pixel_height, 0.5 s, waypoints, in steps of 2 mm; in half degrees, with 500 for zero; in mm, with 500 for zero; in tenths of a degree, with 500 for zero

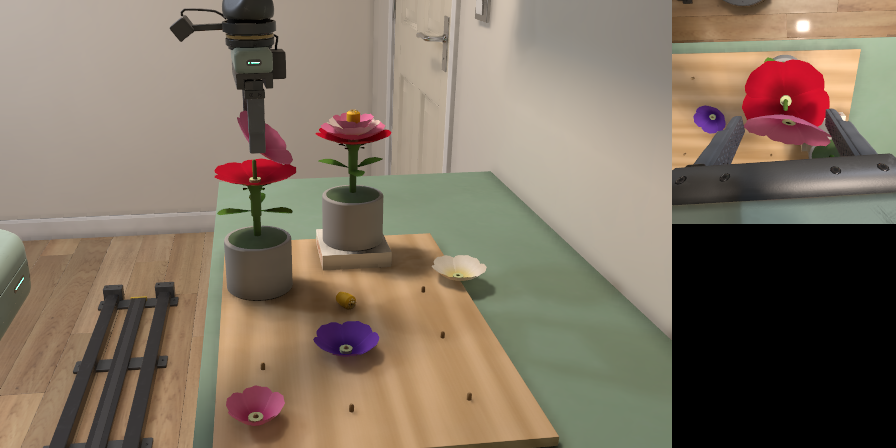R -113 248 953, 0 100 0, -18 0 98, 88. Base. Camera 1275, 0 37 93, 100 0 0

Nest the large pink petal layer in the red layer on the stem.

R247136527505490485499 B500500500
